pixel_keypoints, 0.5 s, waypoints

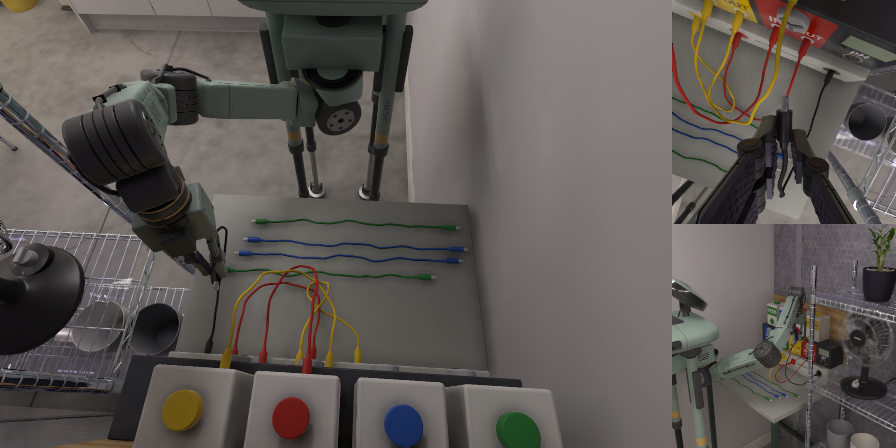R -194 61 550, 9 58 81, -95 29 -10, 12. Base. Camera 802, -2 -45 -89

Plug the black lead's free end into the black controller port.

R331595704363631673352632680 B500500500
